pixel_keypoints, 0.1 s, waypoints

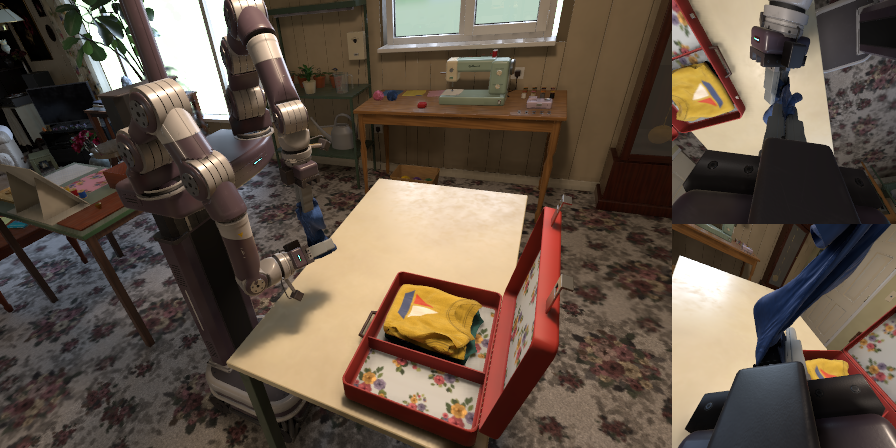R -22 57 1006, 82 -34 46, 41 -23 -88, 8. L -75 -46 933, 11 83 54, -58 -39 71, 6. Base. Camera 770, -11 -83 -54

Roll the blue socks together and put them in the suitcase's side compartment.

R453556500490532496492528504 L462409504468472501472477507 B500500500
